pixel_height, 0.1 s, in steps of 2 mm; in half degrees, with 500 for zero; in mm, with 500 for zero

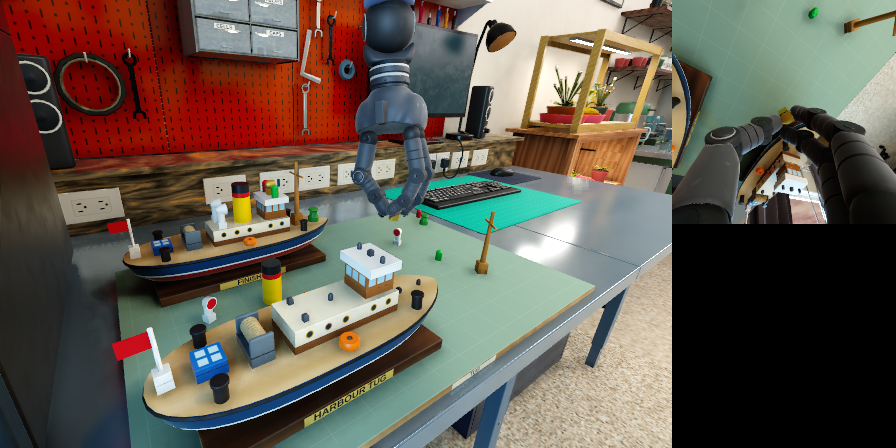R 95 161 507, 8 98 -19, 88 -16 -44, 2, tips 0 -13 177, 15 17 179, -15 6 176. Camera 1174, 1 36 93, 100 -3 0

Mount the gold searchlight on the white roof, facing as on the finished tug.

R386205514499469499498t500508497i500491497m500500500
